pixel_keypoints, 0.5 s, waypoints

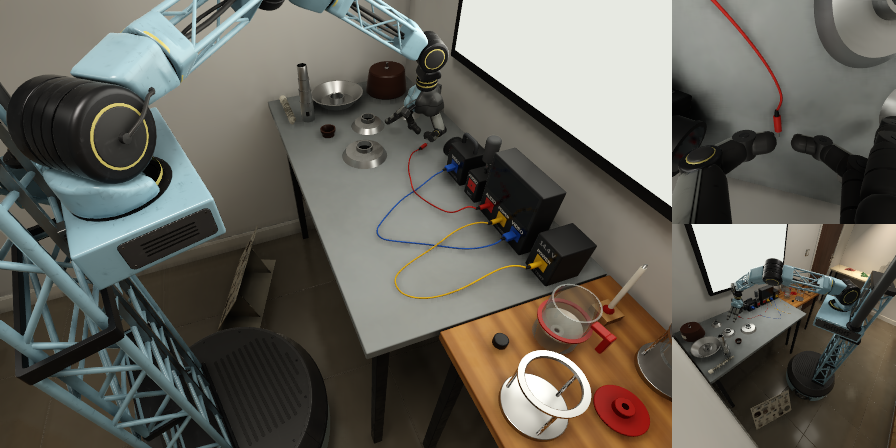R 279 -289 1244, 10 62 78, -65 -55 52, 17, tips 0 -21 158, 30 123 159, 0 19 160, -30 125 157. Base. Camera 1562, -6 -69 -72

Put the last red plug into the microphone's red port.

R586330505589381503578372507t500499500i500503497m500499500r500500500 B500500500
